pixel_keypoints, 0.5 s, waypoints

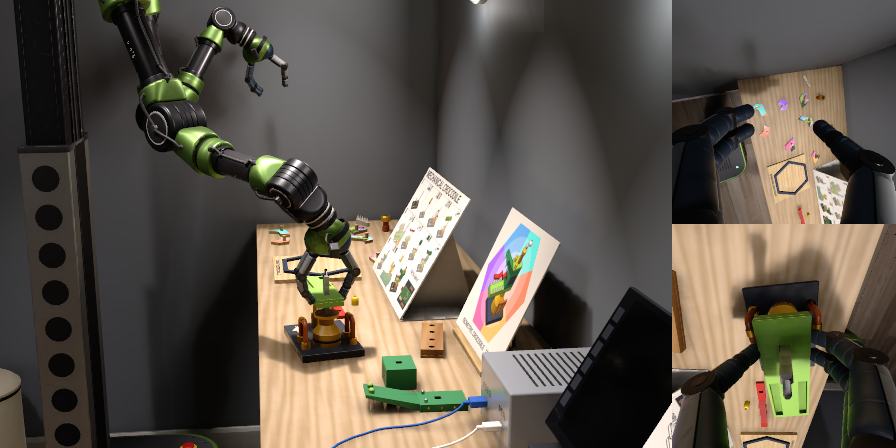R -18 136 1765, -2 96 29, -97 5 -26, 48, tips 0 -32 145, 12 33 146, -12 33 147. L -191 -409 2675, 32 83 46, 94 -24 -24, 63, tips 0 41 145, 12 -40 146, -12 -40 146. Base. Camera 650, -1 -97 -23

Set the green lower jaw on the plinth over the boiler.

R491532503503616502477620504t500520495i500481495m500480494 L421238500449286500421300500t500500500i500500500m500499500 B500500500
